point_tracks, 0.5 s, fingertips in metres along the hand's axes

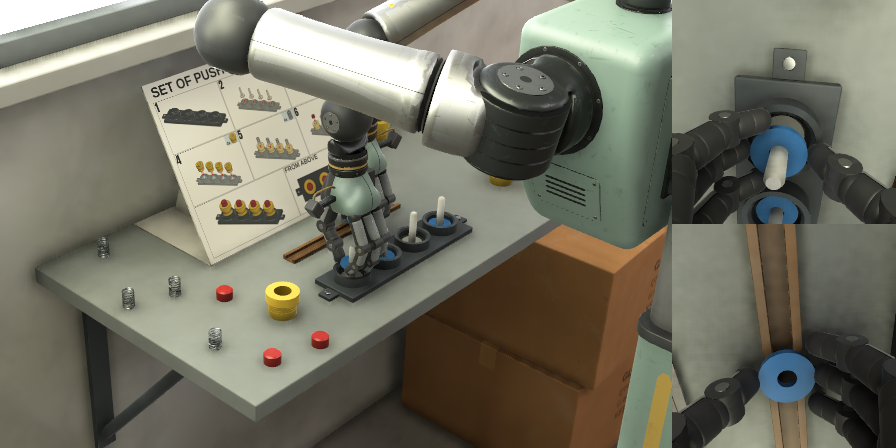R 36 -15 1908, -1 88 47, 74 33 -59, 34, tips 0 -25 144, 23 23 146, 0 27 147, -23 23 146. L 23 51 1735, 3 90 44, -74 -28 61, 37, tips 0 25 144, 23 -17 145, 0 -30 147, -23 -17 145. Base. Camera 942, 3 -87 -49
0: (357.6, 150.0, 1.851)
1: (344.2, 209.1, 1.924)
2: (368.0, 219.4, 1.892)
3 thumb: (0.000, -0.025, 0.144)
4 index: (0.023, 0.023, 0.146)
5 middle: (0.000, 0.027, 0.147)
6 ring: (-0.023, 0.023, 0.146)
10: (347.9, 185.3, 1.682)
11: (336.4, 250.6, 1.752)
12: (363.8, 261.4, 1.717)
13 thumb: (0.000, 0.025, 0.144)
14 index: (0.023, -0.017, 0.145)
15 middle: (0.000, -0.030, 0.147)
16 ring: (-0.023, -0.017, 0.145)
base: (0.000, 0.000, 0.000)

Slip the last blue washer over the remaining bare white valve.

0: (365.5, 120.9, 1.816)
1: (355.0, 183.7, 1.884)
2: (372.4, 190.8, 1.861)
3 thumb: (0.000, -0.017, 0.142)
4 index: (0.023, 0.018, 0.145)
5 middle: (0.000, 0.017, 0.144)
6 ring: (-0.023, 0.018, 0.145)
10: (346.0, 177.3, 1.671)
11: (331.9, 242.3, 1.745)
12: (364.7, 255.1, 1.704)
13 thumb: (0.000, 0.033, 0.145)
14 index: (0.023, -0.031, 0.146)
15 middle: (0.000, -0.035, 0.147)
16 ring: (-0.023, -0.031, 0.146)
